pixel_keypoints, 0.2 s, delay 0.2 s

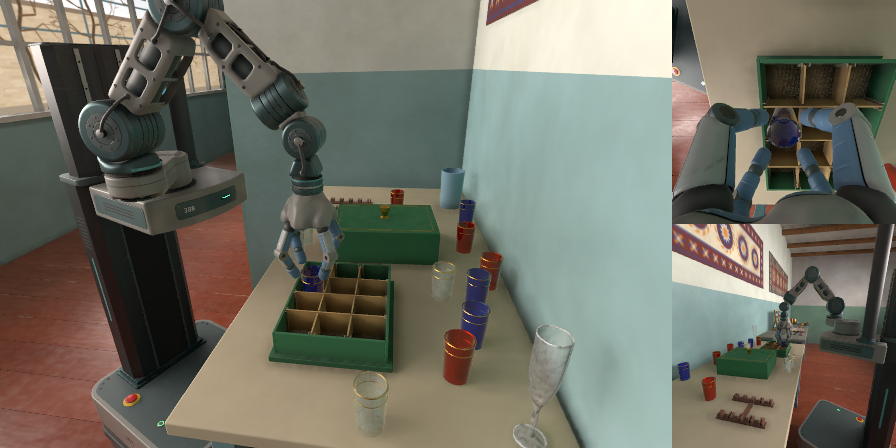R -50 83 777, 2 92 38, 59 30 -75, 62, tips 0 -40 158, 40 0 157, 0 41 157, -40 0 157. Base. Camera 481, -2 -92 -39

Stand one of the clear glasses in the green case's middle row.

R466432550460502549479522545t500500500i500500500m500500500r500500500 B500500500
